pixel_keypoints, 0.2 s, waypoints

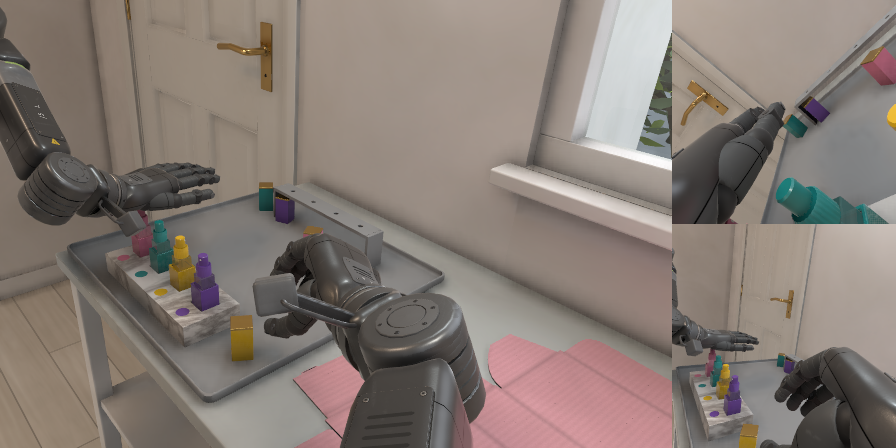R -56 75 550, -58 40 71, 13 -82 56, 36, tips 15 21 124, 21 72 125, 4 72 125, -12 73 122, -28 75 109. L -259 1 894, 9 58 81, -56 70 -44, 30, tips 55 -104 74, 27 -143 97, 5 -154 102, -17 -144 97, -40 -123 85. Base. Camera 472, 5 -90 -44

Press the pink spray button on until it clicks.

R515549500438654498449572503t500500500i500500500m500500500r500500500l500500500 L313438506330523507349494504t500500500i500500500m500500500r500500500l500500500 B500500500
